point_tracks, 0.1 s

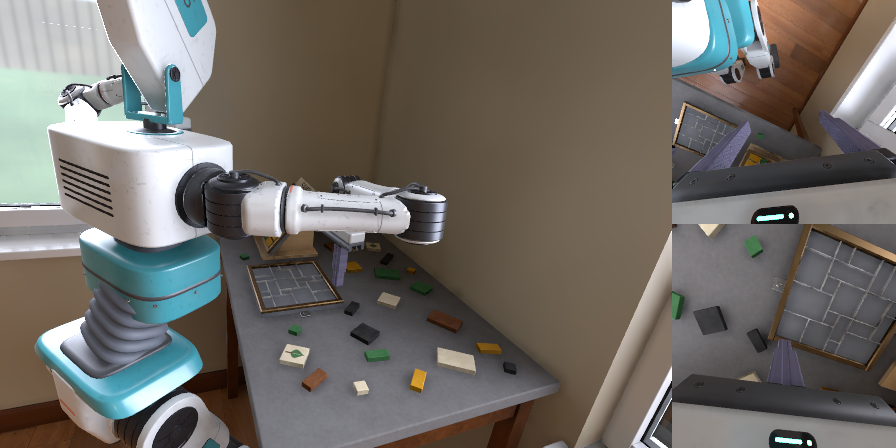R 5 153 983, -9 93 35, -52 -35 78, 0. L -464 -136 1031, -9 93 35, -84 -26 48, 128. Base. Camera 548, 9 -93 -35
0: (341.1, 239.0, 0.941)
1: (338.7, 281.5, 0.975)
2: (334.8, 278.0, 0.991)
10: (168.3, 131.5, 0.989)
11: (155.4, 169.8, 1.066)
12: (187.9, 180.2, 0.995)
base: (0.000, 0.000, 0.000)

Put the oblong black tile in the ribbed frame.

0: (342.5, 240.3, 0.938)
1: (343.2, 286.7, 0.955)
2: (333.1, 275.8, 1.004)
10: (168.4, 131.4, 0.989)
11: (155.4, 169.7, 1.066)
12: (188.0, 180.1, 0.995)
